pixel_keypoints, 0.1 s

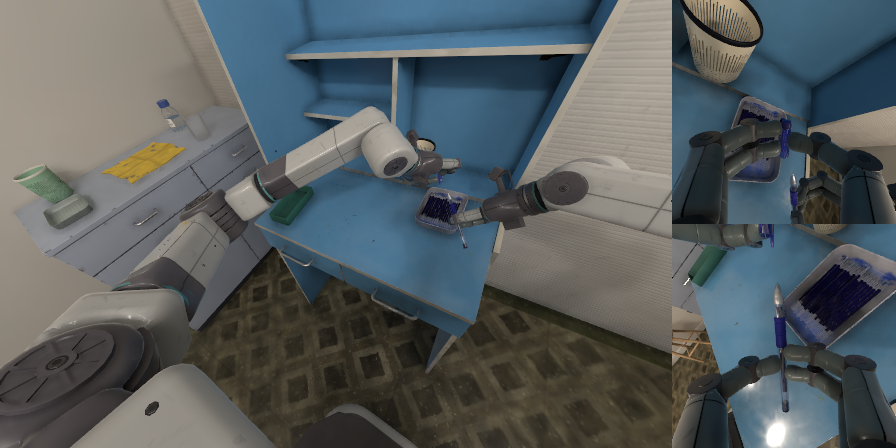R 293 -6 558, -42 25 87, 89 -10 45, 2, tips 0 -11 129, 12 8 130, -12 8 130. L 266 -126 584, 73 3 68, 68 -16 -72, 4, tips 0 12 127, 12 -10 131, -12 -10 131. Camera 536, -15 -66 -74

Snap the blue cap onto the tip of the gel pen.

R670470502615494505619494499t500515489i500487492m500486491 L583420496608429500602432490t500488495i500516488m500516488
